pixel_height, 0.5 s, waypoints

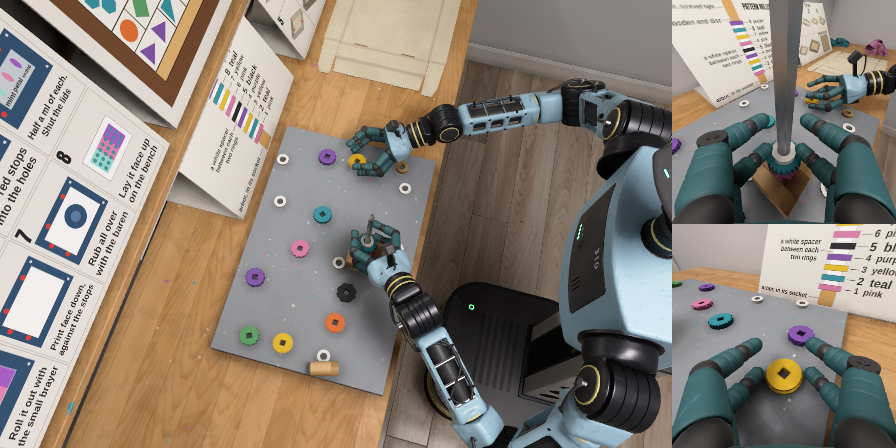R 66 1216 664, -91 37 -20, -21 0 98, 44, tips 19 -30 131, 19 30 131, -19 31 131, -19 -31 131. L 80 1120 426, -39 38 84, 91 0 42, 31, tips 19 24 131, 19 -23 131, -19 -20 131, -19 20 130. Base. Camera 1264, 1 93 38, 100 -1 0

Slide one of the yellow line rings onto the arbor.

R357155054500500500470t500515497i500478494m500478494r500523494 L370250154500500500533t500516500i500483500m500479499r500521500 B500500500
